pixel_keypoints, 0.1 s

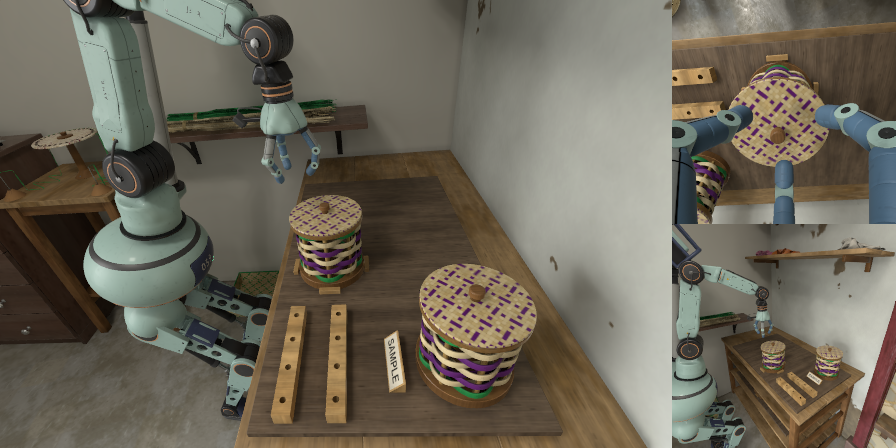R -96 -119 722, 10 82 56, 59 -51 63, 60, tips 0 -38 147, 33 19 147, -33 19 147. Base. Camera 591, -9 -82 -56

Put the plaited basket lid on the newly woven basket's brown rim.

R434325495431420493458397499t500500500i500500500m499500500 B500500500
